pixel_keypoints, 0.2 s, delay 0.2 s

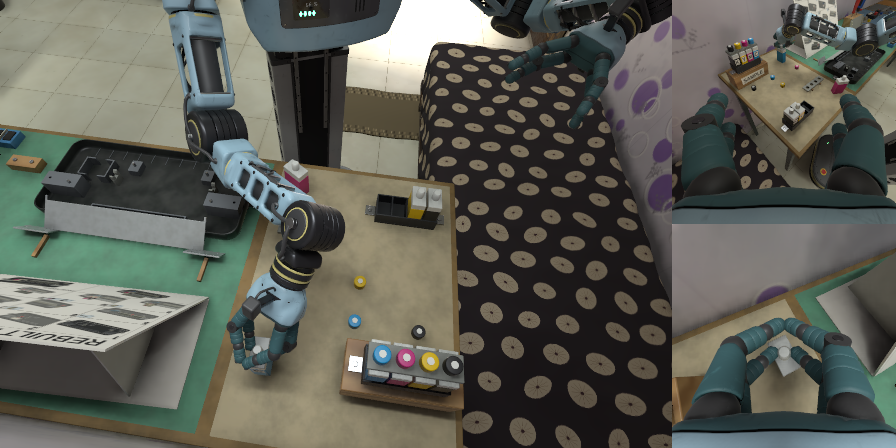R -127 196 548, -43 87 23, -84 -48 26, 0, tips 19 -6 130, 19 7 130, -19 14 131, -19 -14 131. L 345 -217 592, -74 67 6, -61 -70 38, 112, tips 19 66 131, 19 -66 131, -19 -66 131, -19 66 131. Base. Camera 679, 3 -51 -86

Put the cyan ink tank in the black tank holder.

R455546502439657496427650493t500502499i500497498m500495498r500506498 L764225500676270500742337500 B500500500
